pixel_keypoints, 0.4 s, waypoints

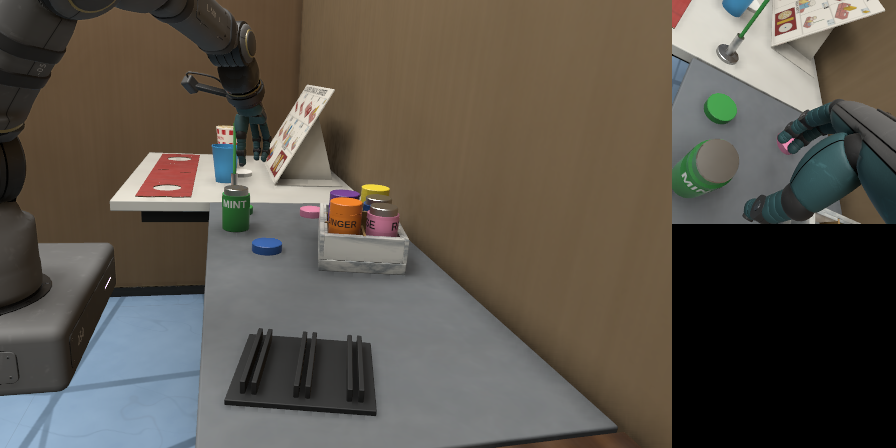R -156 -123 888, -7 96 28, 28 -26 93, 58, tips 13 4 105, 18 74 105, 3 74 106. Base. Camera 293, 7 -95 -29

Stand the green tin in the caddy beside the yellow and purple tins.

R400325523389427520408416524t500501500i500500500m500500500 B500500500
